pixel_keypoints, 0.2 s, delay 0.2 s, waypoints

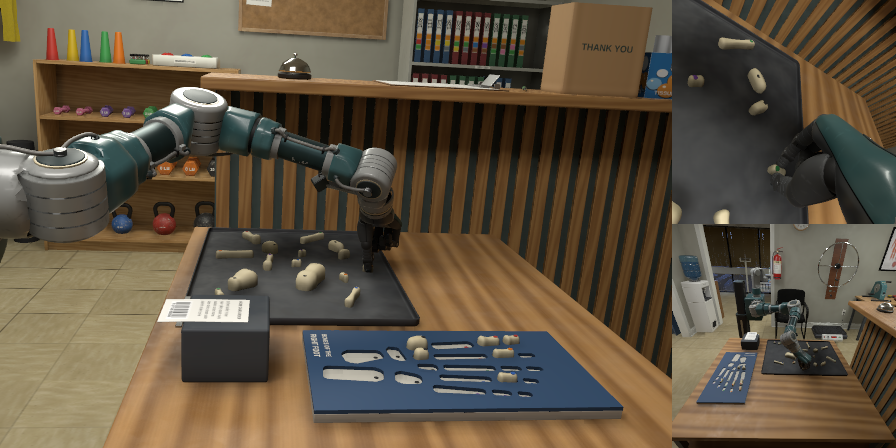R 64 77 1256, -6 97 25, 23 -23 95, 0, tips 15 37 124, 16 58 125, 6 44 71, -10 40 63, -21 39 57. Base. Camera 413, 6 -97 -26

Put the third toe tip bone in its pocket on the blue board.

R537451491t501508499i501492499m500500496r500500497l501501498 B500500500
